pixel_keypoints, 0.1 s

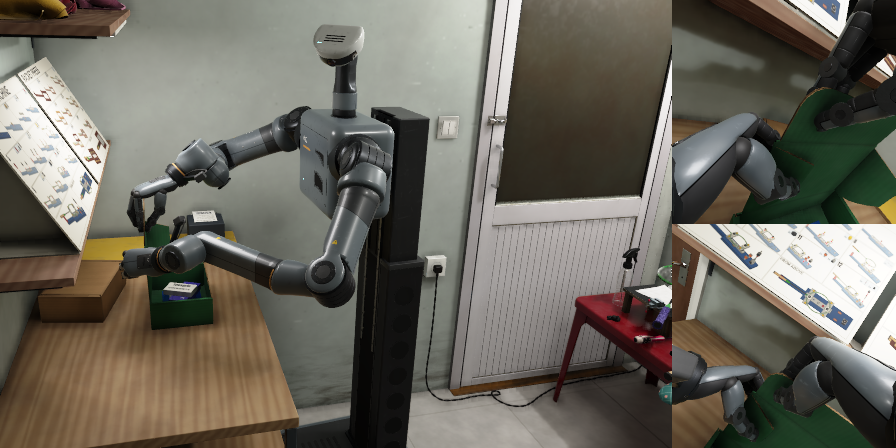R -475 5 1529, -22 97 15, -89 -13 -43, 0, tips 16 38 123, 24 52 125, 6 51 124, -13 49 121. L -492 97 1565, -23 19 95, 97 -6 24, 24, tips 16 -19 124, 24 -58 125, 6 -61 125, -14 -61 121. Base. Camera 807, 4 -94 -34

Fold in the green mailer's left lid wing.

R316434501312505501304504501t504528487i498481492m500494497r501493496 L302545500313556499298557501t501498500i499507500m500505500r501506500 B500500500
